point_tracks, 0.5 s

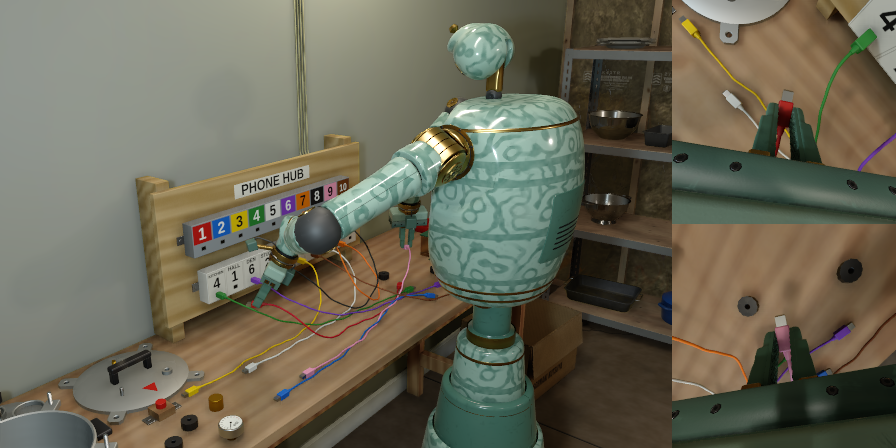R 221 60 1960, -1 87 50, 99 -7 13, 14. L -193 191 1555, -48 82 31, 6 -32 95, 14. Base. Camera 818, -2 -95 -32
0: (407.6, 208.6, 1.900)
1: (399.8, 242.4, 1.958)
2: (410.3, 241.7, 1.963)
10: (279.4, 260.8, 1.518)
11: (258.9, 296.4, 1.571)
12: (256.5, 302.3, 1.538)
base: (0.000, 0.000, 0.000)

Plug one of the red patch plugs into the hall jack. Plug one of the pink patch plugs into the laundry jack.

0: (383.6, 203.8, 1.936)
1: (370.7, 234.3, 1.998)
2: (375.3, 232.9, 2.011)
10: (266.5, 255.0, 1.578)
11: (254.4, 285.8, 1.652)
12: (249.1, 288.5, 1.636)
